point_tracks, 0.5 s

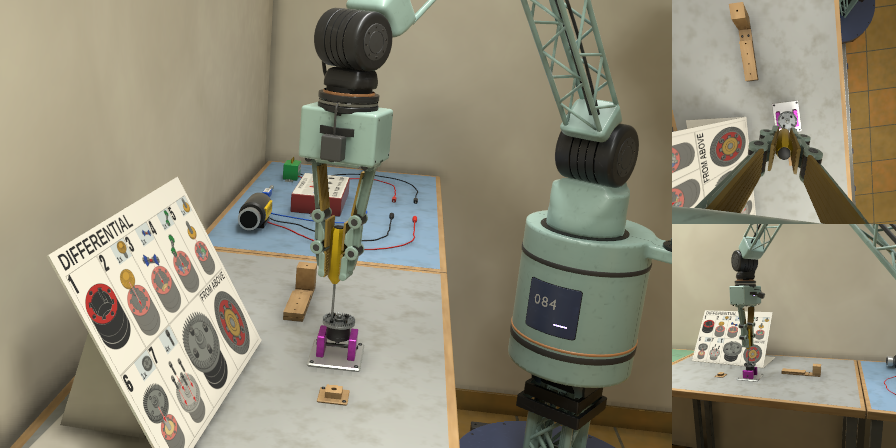R 0 58 1319, -7 96 27, 93 16 -33, 21. Base. Camera 584, 7 -96 -28
0: (341.0, 185.4, 1.286)
1: (323.1, 258.3, 1.325)
2: (347.6, 263.0, 1.312)
base: (0.000, 0.000, 0.000)

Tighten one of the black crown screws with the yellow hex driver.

0: (341.3, 182.6, 1.285)
1: (329.2, 257.3, 1.319)
2: (342.0, 258.7, 1.317)
